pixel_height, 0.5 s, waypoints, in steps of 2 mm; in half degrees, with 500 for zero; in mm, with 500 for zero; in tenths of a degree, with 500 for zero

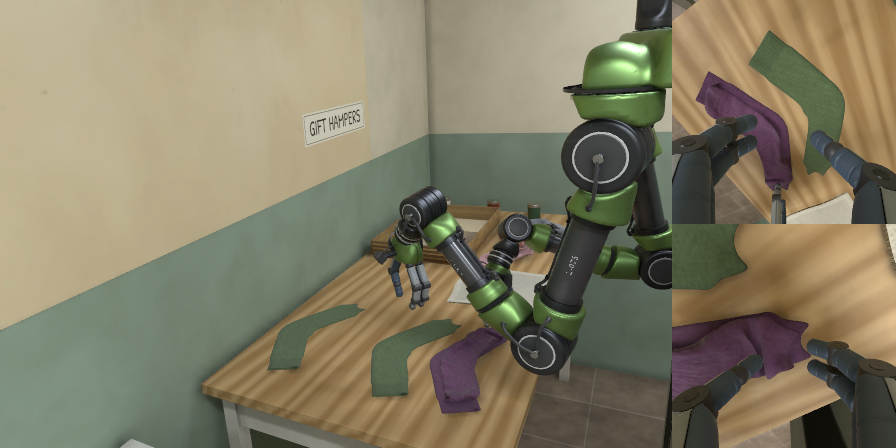R 360 672 1251, 0 100 -1, 83 0 56, 44, tips 0 -30 145, 12 31 146, -12 31 146. L 121 528 1118, -1 100 0, -45 0 89, 52, tips 0 35 145, 12 -35 147, -12 -34 147. Base. Camera 1500, -2 29 96, 100 8 0

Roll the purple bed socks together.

R494327401500494500496t500502500i500498500m500498500 L407295486500500500499t500500500i500500500m500500500 B500500500
